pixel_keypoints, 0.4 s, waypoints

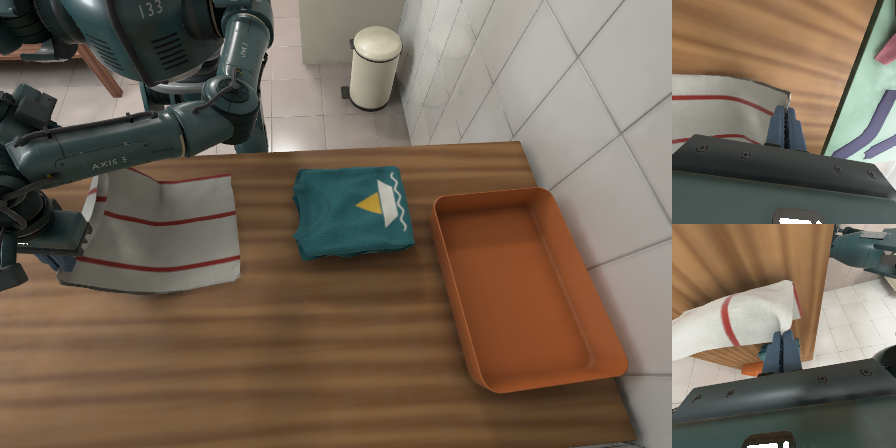R -449 -133 592, 56 31 77, -7 -91 42, 2. L -430 61 505, -28 53 80, -96 -9 -27, 3. Base. Camera 665, 3 -41 -91

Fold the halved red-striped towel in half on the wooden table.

R166338502253398503255388499 L180497497213558499227559496
